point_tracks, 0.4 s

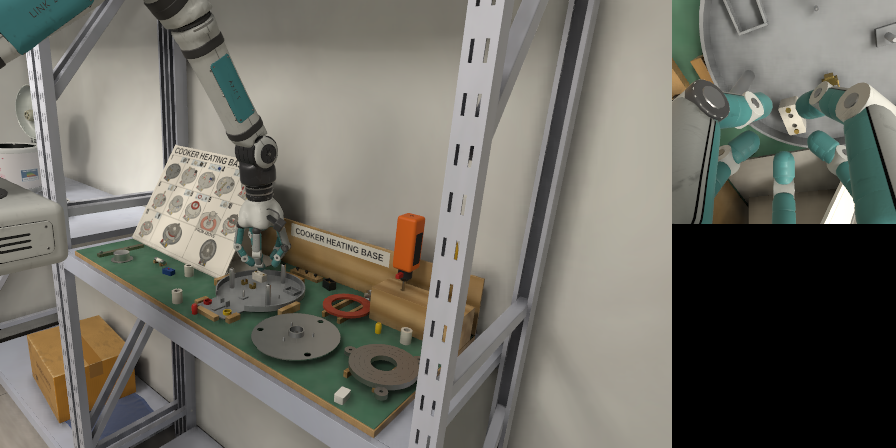R -166 80 1022, 0 93 37, -93 -14 35, 40, tips 0 -28 146, 26 -8 146, 16 22 147, -17 23 147, -27 -9 146. Base. Camera 451, 6 -96 -28
0: (259.7, 209.0, 0.977)
1: (274.6, 260.0, 1.011)
2: (251.9, 255.7, 1.032)
3: (0.000, -0.028, 0.146)
4: (0.026, -0.008, 0.146)
5: (0.016, 0.022, 0.147)
6: (-0.017, 0.023, 0.147)
7: (-0.027, -0.009, 0.146)
base: (0.000, 0.000, 0.000)

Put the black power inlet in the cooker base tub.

0: (267.4, 206.0, 0.974)
1: (278.2, 259.7, 1.003)
2: (253.2, 249.9, 1.036)
3: (0.000, -0.036, 0.146)
4: (0.035, -0.011, 0.146)
5: (0.021, 0.029, 0.147)
6: (-0.021, 0.029, 0.147)
7: (-0.034, -0.011, 0.146)
